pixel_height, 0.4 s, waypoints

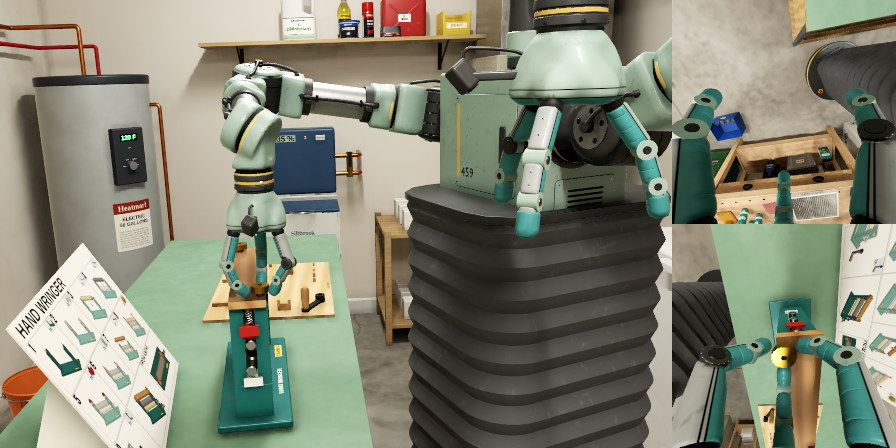R -128 303 918, -1 100 0, -88 -1 47, 34, tips 0 -25 146, 21 12 146, -21 12 146. L 199 113 547, 0 100 0, -39 0 92, 142, tips 0 82 147, 71 -41 147, -71 -41 147. Base. Camera 539, -1 22 97, 100 3 0

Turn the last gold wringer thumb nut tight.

R258284236500371500484t500506500i495496500m505497500 L560203426500500500500 B500500500
